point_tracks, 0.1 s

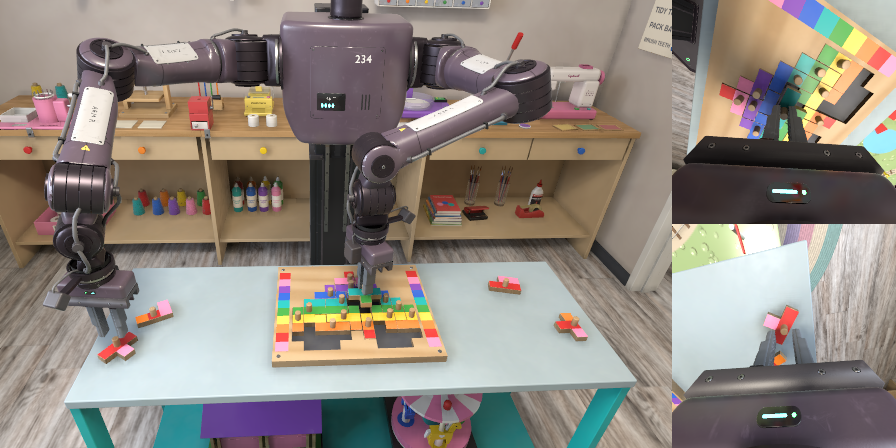R -403 190 801, -3 85 53, -100 -5 2, 24. L 61 127 911, -3 85 53, 42 49 -76, 10. Base. Camera 651, 3 -85 -53
0: (94.6, 275.9, 0.737)
1: (123.8, 328.6, 0.800)
2: (99.8, 327.3, 0.801)
10: (368.8, 236.1, 0.847)
11: (368.2, 289.2, 0.899)
12: (361.2, 280.3, 0.922)
base: (0.000, 0.000, 0.000)

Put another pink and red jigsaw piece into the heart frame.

0: (95.0, 277.9, 0.739)
1: (124.0, 330.3, 0.803)
2: (100.1, 329.0, 0.804)
10: (368.4, 238.0, 0.850)
11: (366.5, 289.3, 0.906)
12: (362.0, 283.4, 0.921)
